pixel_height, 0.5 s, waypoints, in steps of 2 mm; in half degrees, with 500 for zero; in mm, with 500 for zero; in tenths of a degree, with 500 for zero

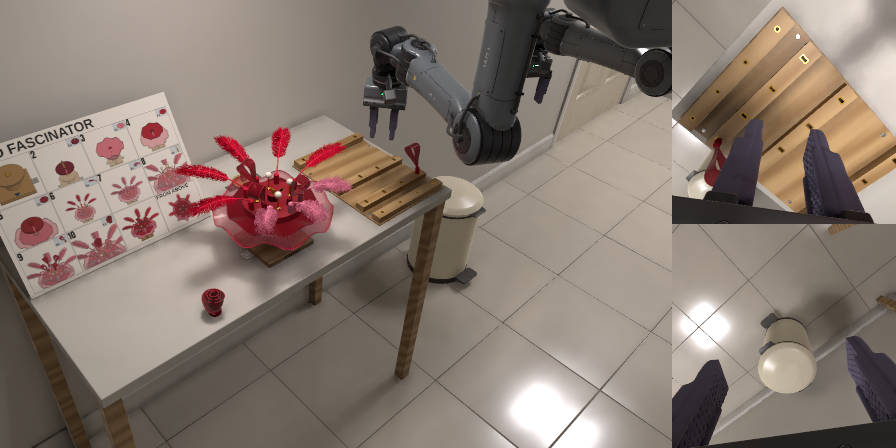R 544 741 1474, 0 100 0, -97 0 -23, 94. L 147 713 1215, 2 100 -3, -98 3 19, 34. Base. Camera 1703, 3 63 77, 100 -5 0

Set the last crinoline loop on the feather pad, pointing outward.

R520098481 L390137479499470500500 B500500500
